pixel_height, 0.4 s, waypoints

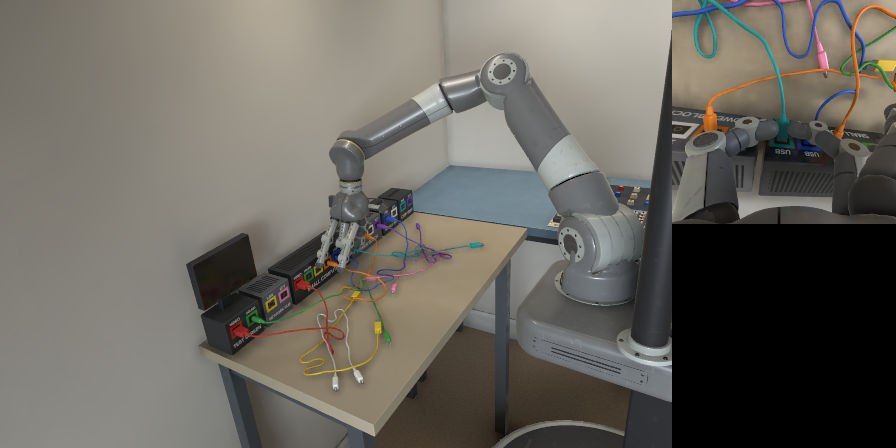R -32 601 1193, -9 100 -3, -47 -7 -88, 10, tips 0 -19 157, 30 125 156, 0 14 160, -30 126 155. Base. Camera 653, -5 40 92, 99 13 0

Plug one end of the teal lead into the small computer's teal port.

R350250051502500503490t500519489i500501499m500470479r500500501 B500500500
